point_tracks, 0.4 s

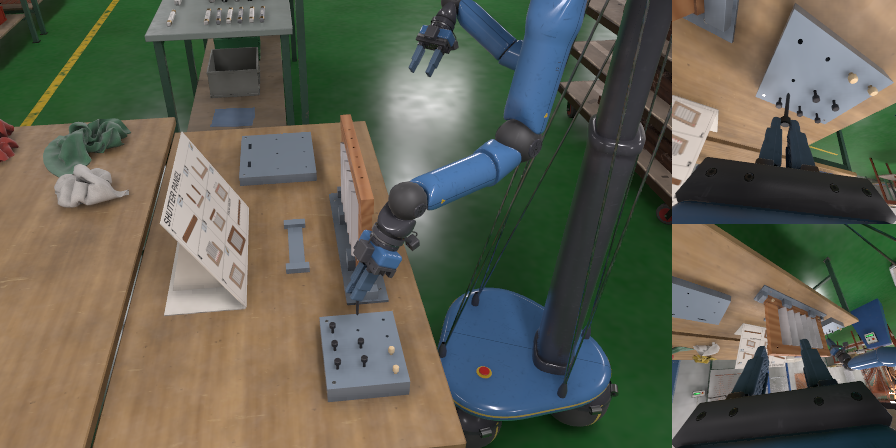R 245 -444 1696, -44 90 -6, 79 35 -50, 45. L 41 140 1227, -44 83 35, 40 53 -75, 12. Base. Camera 982, -2 -81 -59
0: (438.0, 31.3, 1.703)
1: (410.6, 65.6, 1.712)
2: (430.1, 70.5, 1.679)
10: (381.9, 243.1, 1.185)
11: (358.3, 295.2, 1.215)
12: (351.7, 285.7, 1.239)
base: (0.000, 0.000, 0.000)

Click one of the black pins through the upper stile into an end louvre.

0: (438.0, 31.3, 1.703)
1: (410.5, 65.6, 1.712)
2: (430.1, 70.5, 1.679)
10: (379.2, 209.2, 1.176)
11: (351.7, 258.4, 1.216)
12: (348.8, 252.4, 1.232)
